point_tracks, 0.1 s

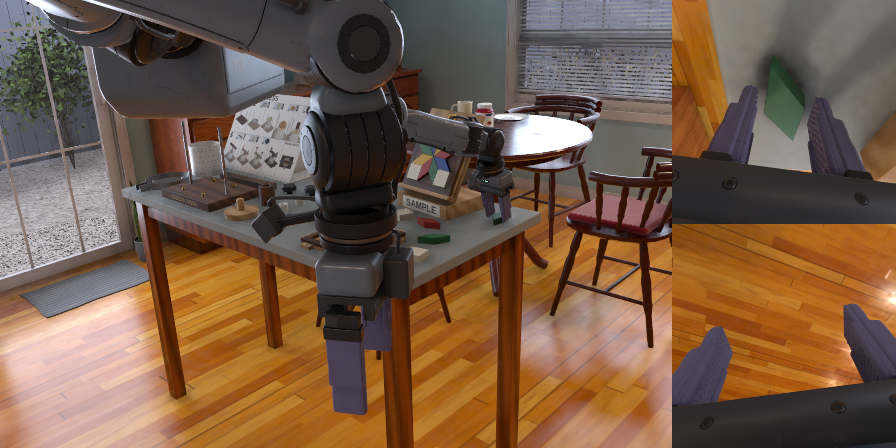R 26 131 602, 7 94 34, 28 -34 90, 94. L 429 -29 1731, 25 86 45, -60 -23 77, 44. Base. Camera 607, -7 -94 -34
0: (356.5, 243.7, 0.562)
1: (347.6, 401.2, 0.551)
2: (377.1, 334.3, 0.653)
10: (490.7, 171.5, 1.677)
11: (487.9, 209.5, 1.755)
12: (506.8, 214.7, 1.706)
base: (0.000, 0.000, 0.000)

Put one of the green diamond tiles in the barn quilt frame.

0: (356.5, 243.7, 0.562)
1: (347.5, 401.2, 0.551)
2: (377.1, 334.3, 0.653)
10: (490.7, 171.5, 1.677)
11: (493.7, 211.1, 1.740)
12: (500.7, 213.0, 1.722)
